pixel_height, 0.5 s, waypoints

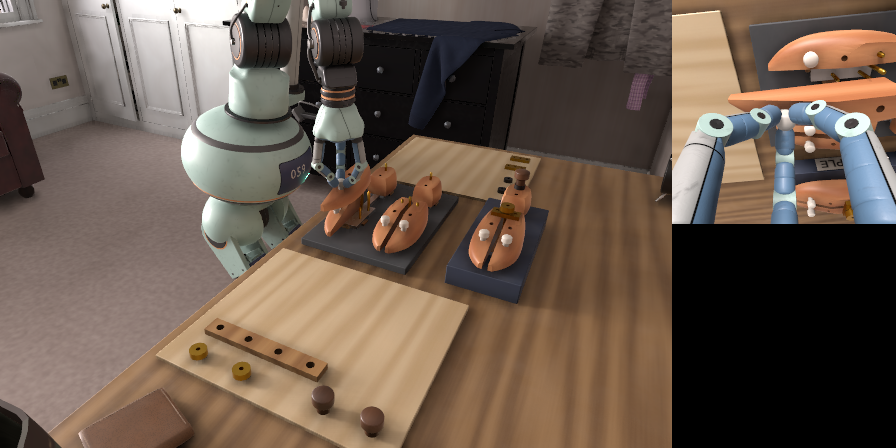R 7 388 855, 2 100 3, 90 -4 44, 10, tips 0 -11 145, 12 6 146, -12 8 145. Base. Camera 538, 0 49 87, 100 0 0

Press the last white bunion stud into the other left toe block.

R351181132502500499490t500515492i479489486m519488488
